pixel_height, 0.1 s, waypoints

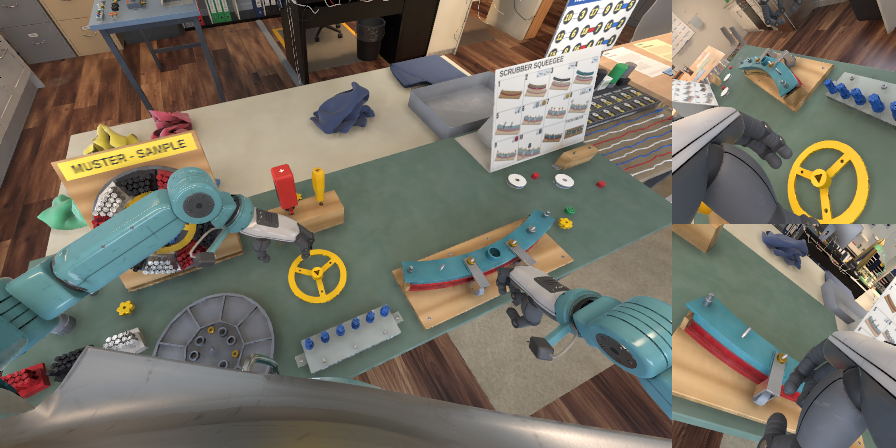R 324 522 182, 0 100 0, -4 0 100, 13, tips 17 27 106, 17 67 108, 7 44 74. L -105 508 280, 0 100 0, -98 0 -21, 62, tips 15 -8 125, 23 -85 126, 7 -85 126. Base. Camera 651, 0 82 58, 100 0 0

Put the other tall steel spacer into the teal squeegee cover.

R504302129500500500501t500500500i500501501m500500499 L277257141500500500498t500498500i500501500m500502500 B500500500
